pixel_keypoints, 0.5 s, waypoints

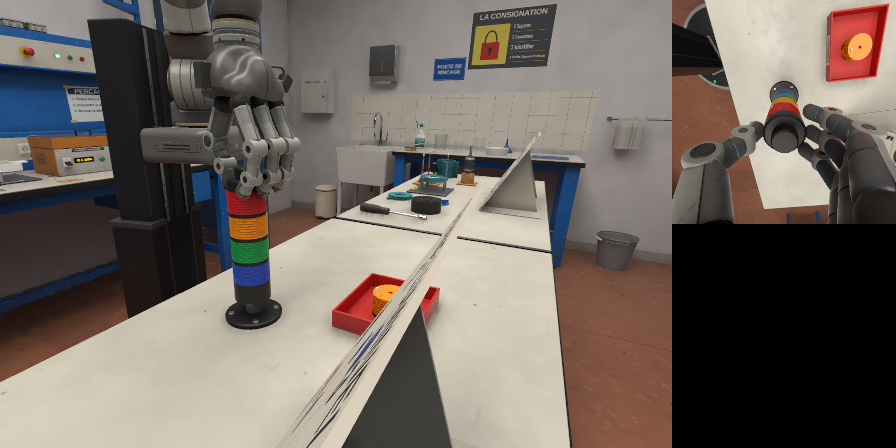R -134 -69 534, -1 96 29, 79 19 -58, 54, tips 0 -39 176, 30 33 177, 0 38 178, -30 32 178. Base. Camera 1191, 1 -96 -29

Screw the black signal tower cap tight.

R404301499415424511402434487t500507499i500499500m500493499r500500500 B500500500
